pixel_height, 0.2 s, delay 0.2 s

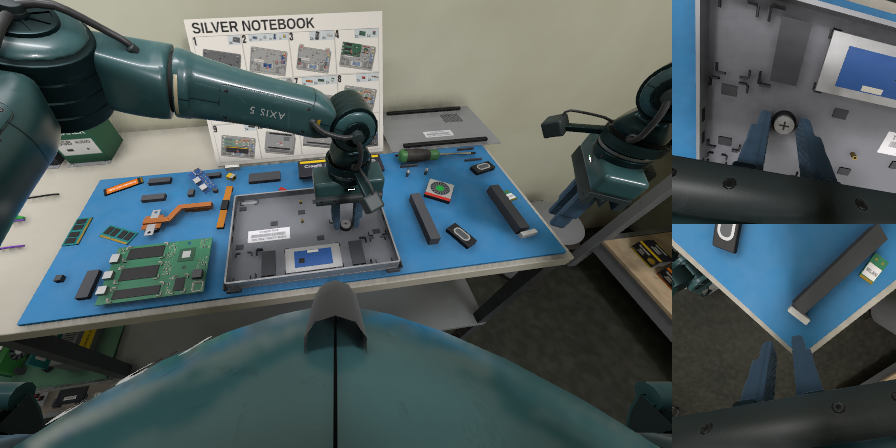R 372 343 293, 0 100 0, 39 0 92, 17. L 20 407 331, 1 100 -1, -99 0 -14, 27. Base. Head 0 52. Camera 442, 0 78 62, 100 0 0

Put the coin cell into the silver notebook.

R559213098 L345219036500500500507 B500500500
